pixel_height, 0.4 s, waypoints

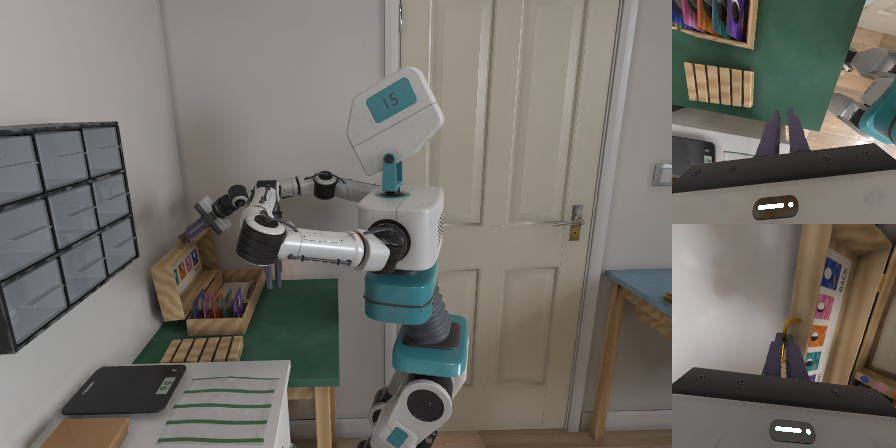R -547 436 1461, -81 57 10, 58 82 -1, 8. L -187 475 1125, 0 100 0, 94 0 34, 14. Base. Camera 700, -1 27 96, 100 3 0

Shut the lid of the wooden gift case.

R190235269501499501492 L273282225 B500500500
